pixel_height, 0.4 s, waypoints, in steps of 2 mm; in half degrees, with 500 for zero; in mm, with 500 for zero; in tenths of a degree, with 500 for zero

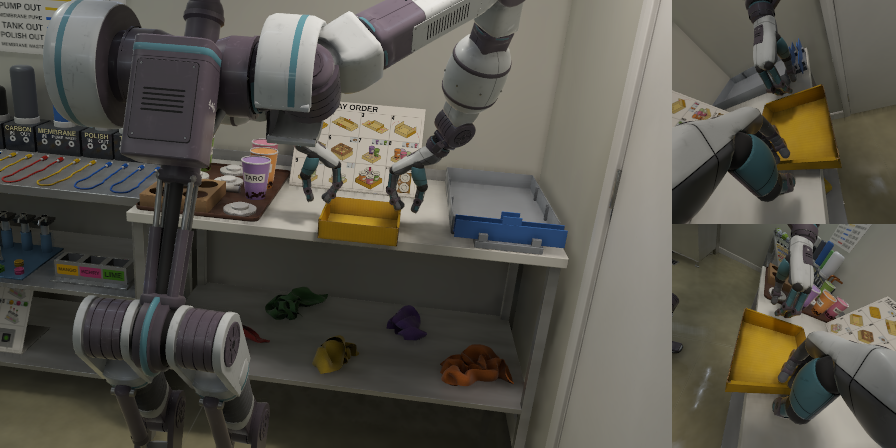R 228 562 1663, 6 100 -4, -85 7 53, 27, tips 22 34 154, 30 82 155, 6 81 155. L -11 560 1690, -6 100 -2, -95 -7 -31, 27, tips 21 -35 153, 30 -82 154, 6 -81 154. Base. Camera 1452, 2 35 93, 100 -6 0

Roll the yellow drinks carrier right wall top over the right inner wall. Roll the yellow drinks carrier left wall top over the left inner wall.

R405209438500500500499t500500500i500500500m500500500 L318199439500500500501t500499500i500500500m500500500 B500500500
